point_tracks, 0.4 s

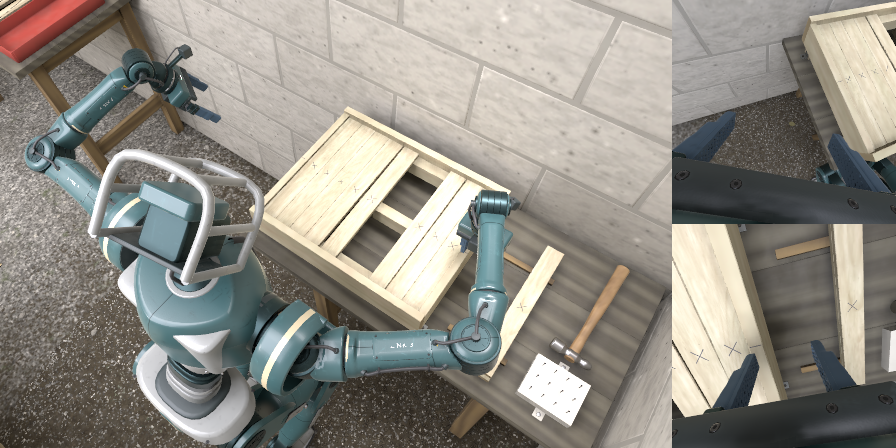R 338 73 1243, 9 53 84, 80 47 -38, 63. L -329 -315 1350, 57 20 80, 39 79 -48, 110. Base. Camera 1287, -5 -51 -86
0: (484.9, 227.2, 1.142)
1: (461.9, 245.2, 1.259)
2: (493.2, 262.2, 1.227)
10: (169.4, 81.6, 1.255)
11: (214.7, 118.3, 1.319)
12: (200.7, 84.3, 1.381)
base: (0.000, 0.000, 0.000)

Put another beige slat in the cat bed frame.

0: (526.7, 252.3, 1.107)
1: (497.7, 266.9, 1.224)
2: (530.5, 285.6, 1.195)
10: (169.4, 81.4, 1.254)
11: (214.8, 118.1, 1.319)
12: (200.8, 84.1, 1.381)
